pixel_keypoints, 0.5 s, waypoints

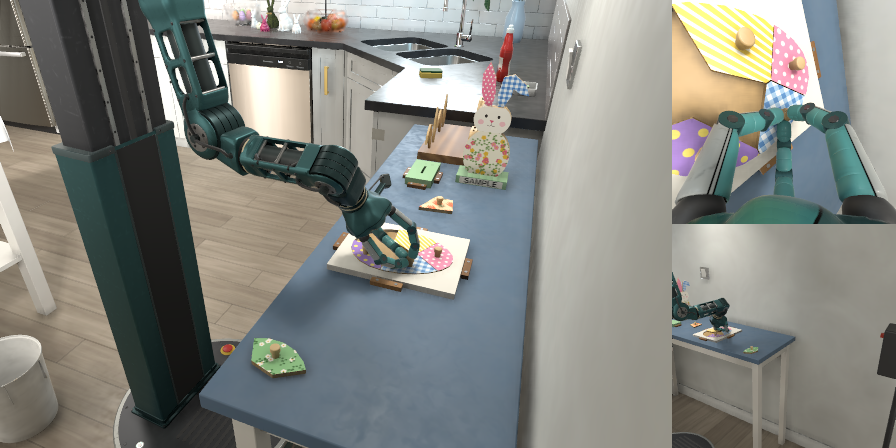R 132 61 887, 66 69 29, 25 15 -95, 7, tips 0 -10 149, 12 7 152, -11 6 150. Base. Camera 536, 1 -86 -51

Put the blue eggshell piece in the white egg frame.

R518470488556535489562540482t500498501i502501500m499500500 B500500500
